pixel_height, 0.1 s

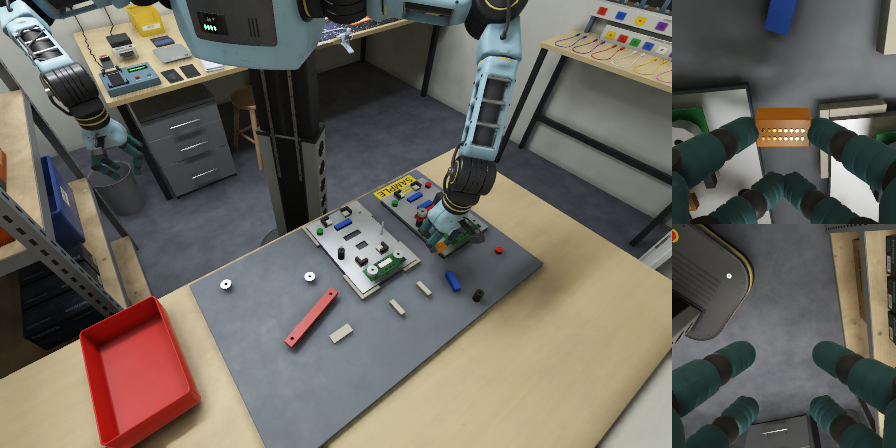R -525 523 656, -3 100 9, -93 0 -37, 31, tips 19 -23 131, 19 24 131, -19 24 131, -19 -23 131. L 235 630 509, -8 99 10, -87 -2 -49, 24, tips 19 20 130, 19 -21 131, -19 -5 130, -19 5 130. Base. Camera 716, -1 75 66, 100 1 0

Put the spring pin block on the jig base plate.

R125167193500500500501t500499500i500500500m500500500r500501500 L397231087503495506485t500489496i500520493m500518491r500482491 B500500500
